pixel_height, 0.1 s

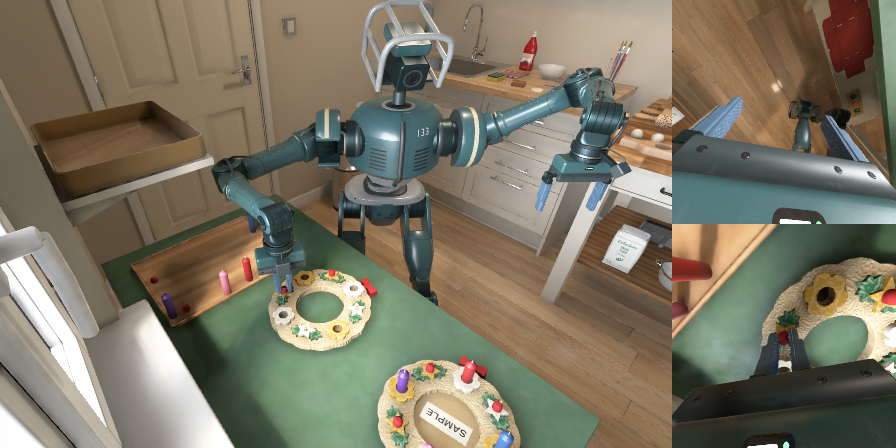R -134 657 657, 0 100 0, 96 0 29, 15. L 536 469 732, 0 100 0, -100 0 -1, 110. Base. Camera 705, 0 58 82, 100 1 0

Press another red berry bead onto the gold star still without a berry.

R283288042500500500485 L565204236 B500500500
